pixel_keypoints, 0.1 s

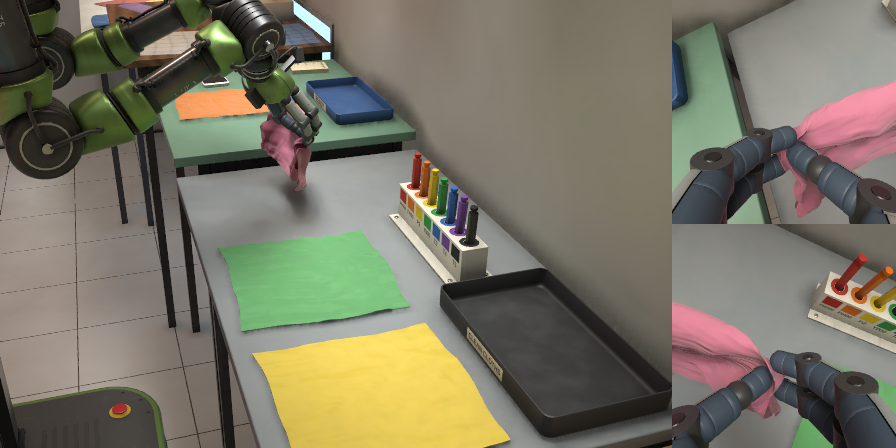R -47 -157 1330, 55 65 52, 62 9 -78, 0, tips 0 -16 144, 12 -1 145, -12 -1 146. L -99 -239 1492, 55 65 52, -11 68 -72, 0, tips 0 10 145, 12 0 146, -12 -4 146. Base. Camera 634, 0 -89 -46

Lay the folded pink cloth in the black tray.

R431285501t500509497i500493497m500491495 L411245501448321499449309502t500488495i500510495m500509495 B500494500
